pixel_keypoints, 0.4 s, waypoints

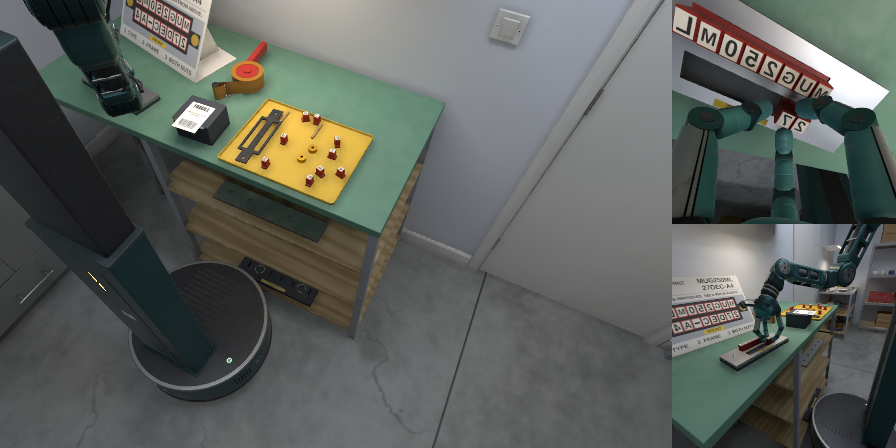R -685 -433 1335, -1 52 85, 79 52 -31, 26, tips 0 -21 152, 19 11 153, -18 11 153. Base. Camera 1836, 5 -56 -82

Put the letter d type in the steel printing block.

R278220468287269470297281466t500497500i503501500m497502500 B500500500
